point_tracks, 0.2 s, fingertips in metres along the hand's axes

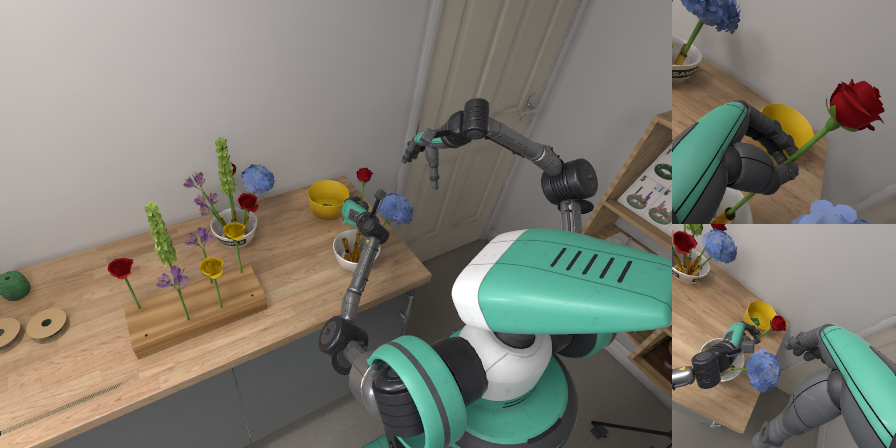R 209 -131 1029, -5 72 69, -47 -63 62, 96, tips 15 -12 123, 21 106 124, 4 106 125, -13 107 122, -28 104 102. L 82 -71 1378, 32 -24 92, 92 30 -24, 2, tips 15 -37 125, 24 -54 126, 6 -53 125, -10 -42 57, -22 -41 51. Base. Camera 1091, 5 -72 -69
0: (429.4, 127.5, 0.946)
1: (433.9, 183.4, 0.993)
2: (405.8, 157.8, 1.065)
3 thumb: (0.015, -0.012, 0.123)
4 index: (0.021, 0.106, 0.124)
5 middle: (0.004, 0.106, 0.125)
6 ring: (-0.013, 0.107, 0.122)
7 little: (-0.028, 0.104, 0.102)
10: (349.3, 209.4, 1.268)
11: (362.7, 202.7, 1.376)
12: (356.6, 200.8, 1.381)
13 thumb: (0.015, -0.037, 0.125)
14 index: (0.024, -0.054, 0.126)
15 middle: (0.006, -0.053, 0.125)
16 ring: (-0.010, -0.042, 0.057)
17 little: (-0.022, -0.041, 0.051)
base: (0.000, 0.000, 0.000)

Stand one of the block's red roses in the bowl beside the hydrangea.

10: (349.3, 210.5, 1.270)
11: (362.5, 203.6, 1.378)
12: (356.8, 201.9, 1.383)
13 thumb: (0.014, -0.046, 0.122)
14 index: (0.023, -0.051, 0.124)
15 middle: (0.006, -0.048, 0.123)
16 ring: (-0.010, -0.043, 0.056)
